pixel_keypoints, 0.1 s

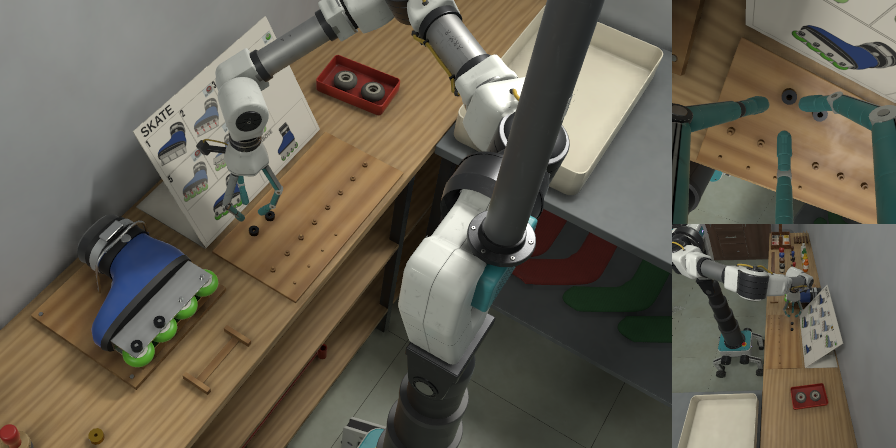R -176 -30 1758, -5 60 80, 61 -61 50, 34, tips 0 -23 200, 20 12 199, -20 12 199. Base. Camera 1487, 4 -60 -80

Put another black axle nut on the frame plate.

R415437523410507520422475524t500500500i500500500m500500500 B500500500
